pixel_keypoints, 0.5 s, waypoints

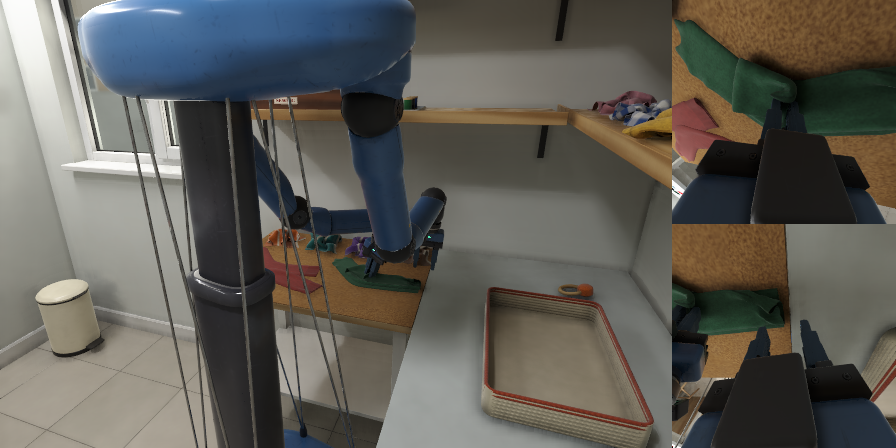R 290 132 1328, -5 93 36, 97 13 -20, 45. L 122 168 1419, -21 82 54, 67 52 -53, 12. Base. Camera 1460, -2 -94 -35

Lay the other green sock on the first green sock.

R591508500 L545527491541574489532563494 B500500500
